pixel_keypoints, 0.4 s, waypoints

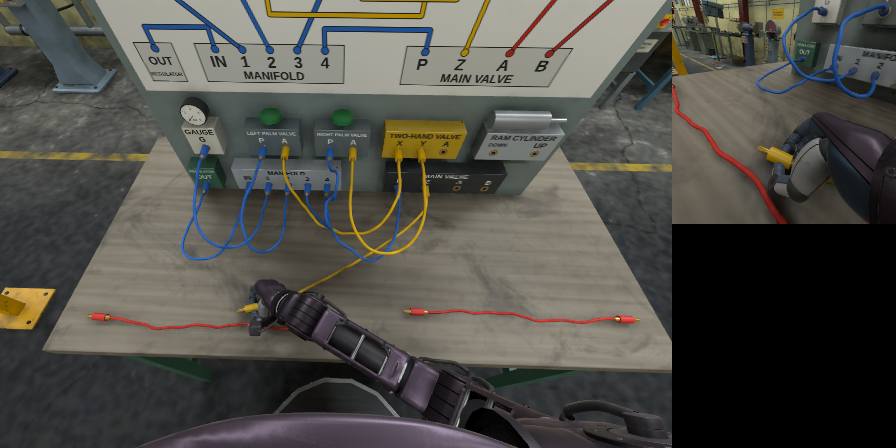R -185 184 654, -55 59 59, -31 -80 51, 4, tips 15 24 91, 16 45 93, 5 37 58, -8 34 53, -17 34 47. Base. Head 2 56. Camera 1445, 0 -56 -83

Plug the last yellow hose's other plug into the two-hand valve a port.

R441578479417624481416613476t501513493i503485490m500500496r500500496l500500497 B500500500
